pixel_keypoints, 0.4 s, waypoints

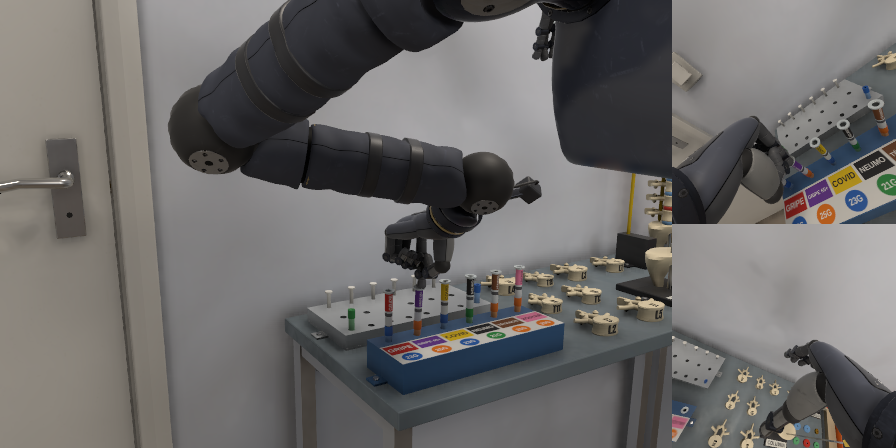R 375 -289 982, 1 98 21, -31 -20 93, 96, tips 15 -12 123, 21 106 124, 4 106 125, -13 107 122, -28 104 102. L 120 84 862, -9 91 42, 45 41 -79, 0, tips 21 -44 80, 18 -43 123, 6 -44 74, -10 -40 66, -22 -39 60. Camera 367, -2 -98 -21

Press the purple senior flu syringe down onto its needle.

R727134502746236502700244502 L592465502583583499576573500t500500501i499492502m500500500r500500500l500501501
